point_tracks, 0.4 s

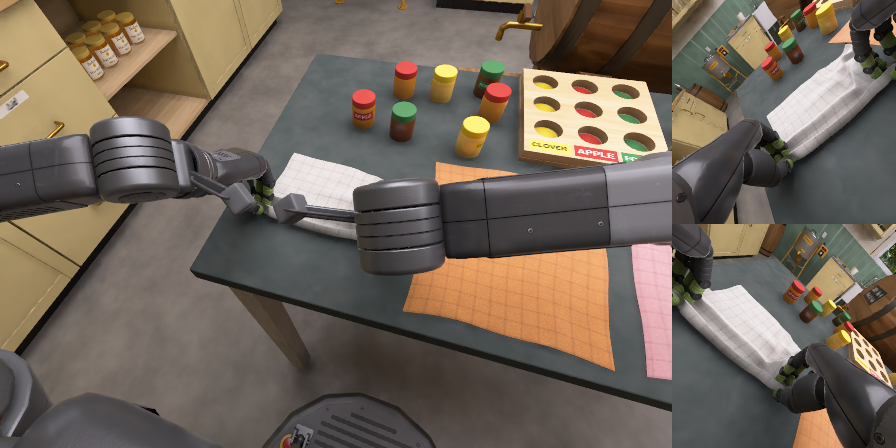R 67 20 488, 5 55 84, 20 -82 53, 9, tips 15 37 125, 21 59 126, 4 64 125, -13 48 122, -28 49 110. L -125 -27 532, 5 55 83, -45 76 -47, 0, tips 16 -45 123, 20 -59 124, 4 -56 124, -12 -54 122, -27 -56 110. Base. Head 20 48. Camera 437, -5 -55 -83
0: (386.6, 183.7, 0.388)
1: (378.8, 244.7, 0.480)
2: (381.4, 228.1, 0.496)
3: (0.015, 0.037, 0.125)
4: (0.021, 0.059, 0.126)
5: (0.004, 0.064, 0.125)
6: (-0.013, 0.048, 0.122)
7: (-0.028, 0.049, 0.110)
10: (234.5, 151.7, 0.432)
11: (253.7, 210.6, 0.528)
12: (260.7, 201.5, 0.537)
13: (0.016, -0.045, 0.123)
14: (0.020, -0.059, 0.124)
15: (0.004, -0.056, 0.124)
16: (-0.012, -0.054, 0.122)
17: (-0.027, -0.056, 0.110)
base: (0.000, 0.000, 0.000)
head: (0.348, 0.838)

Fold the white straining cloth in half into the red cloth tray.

0: (386.6, 185.6, 0.389)
1: (379.4, 243.8, 0.484)
2: (381.2, 232.4, 0.495)
3: (0.016, 0.050, 0.122)
4: (0.021, 0.054, 0.125)
5: (0.004, 0.063, 0.125)
6: (-0.013, 0.051, 0.122)
7: (-0.028, 0.053, 0.110)
10: (234.6, 152.5, 0.433)
11: (253.5, 211.3, 0.528)
12: (260.5, 202.2, 0.538)
13: (0.020, -0.071, 0.108)
14: (0.020, -0.045, 0.119)
15: (0.005, -0.048, 0.121)
head: (0.346, 0.839)
